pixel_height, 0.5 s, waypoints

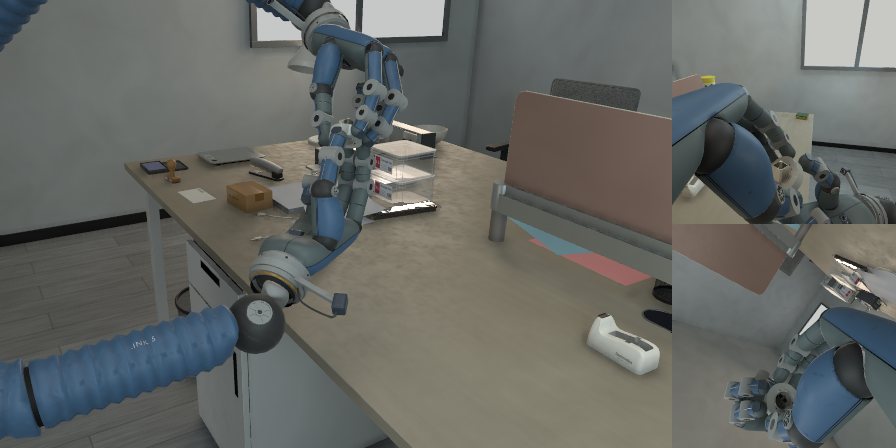R 21 239 927, 16 -91 38, 38 41 83, 47, tips 27 38 198, 42 111 200, 11 112 200, -18 66 101. L 22 213 943, -12 80 -59, -82 26 52, 46, tips 26 -38 198, 42 -109 200, 11 -110 200, -18 -66 93. Camera 625, 1 37 93, 100 -2 0

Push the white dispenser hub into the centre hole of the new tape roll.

R345147386500499500509t500496500i500505500m499504500r500499504 L346129412500500500486t501489498i499505499m501505498r500500499
